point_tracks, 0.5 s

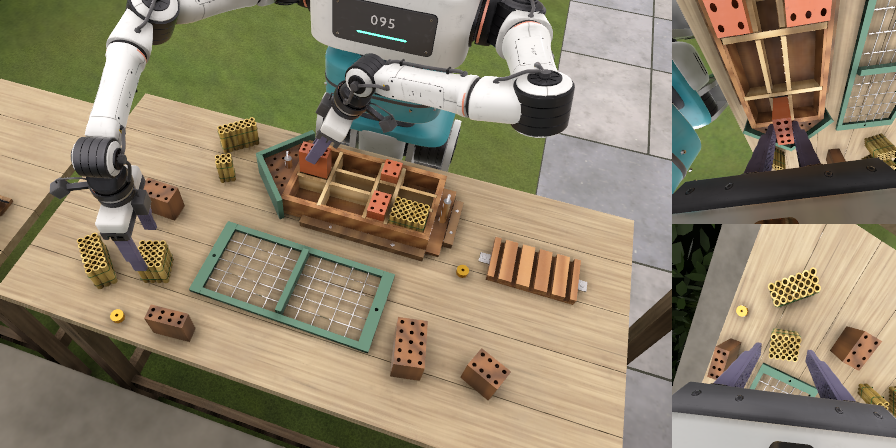R -374 40 1084, 0 56 83, 1 -83 56, 82. L -43 -157 1194, -38 40 83, -32 79 -53, 29. Base. Camera 1029, 1 -56 -83
0: (124.3, 207.9, 0.984)
1: (137.9, 266.6, 1.055)
2: (148.7, 221.8, 1.112)
10: (336.1, 118.7, 1.094)
11: (310.9, 158.4, 1.181)
12: (318.7, 141.8, 1.207)
base: (0.000, 0.000, 0.000)

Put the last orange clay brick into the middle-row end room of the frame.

0: (124.4, 207.9, 0.984)
1: (137.9, 266.5, 1.055)
2: (148.7, 221.8, 1.112)
10: (336.0, 123.2, 1.104)
11: (311.9, 160.4, 1.194)
12: (317.8, 147.5, 1.214)
